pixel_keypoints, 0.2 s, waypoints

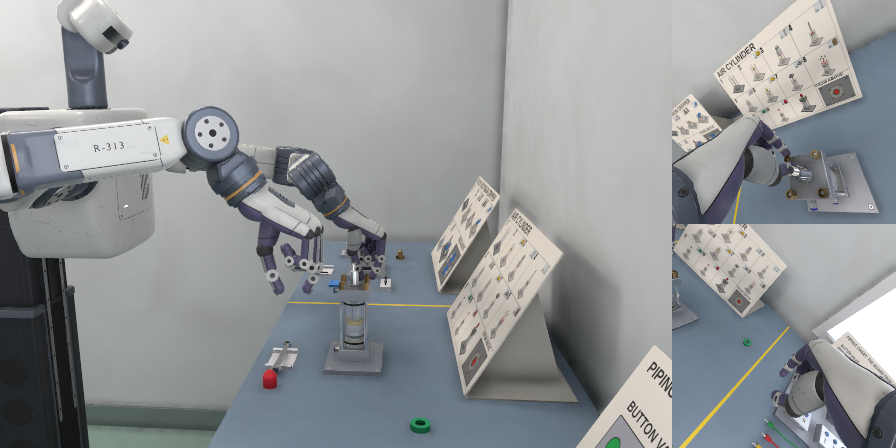R -57 81 817, 1 98 20, 100 -2 8, 12, tips 15 28 124, 16 66 126, 7 44 74, -10 40 66, -22 39 60. L 61 98 1211, 1 98 19, -98 5 -22, 0, tips 15 -36 125, 16 -58 126, 7 -44 74, -10 -40 66, -22 -39 59. Base. Camera 517, -1 -98 -20

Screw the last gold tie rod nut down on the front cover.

R455456500443589500471588500t500500500i500500500m500499500r500500500l500500500 L530483500523572500535571500t501490496i502510496m500500497r500500497l501499498 B500500500
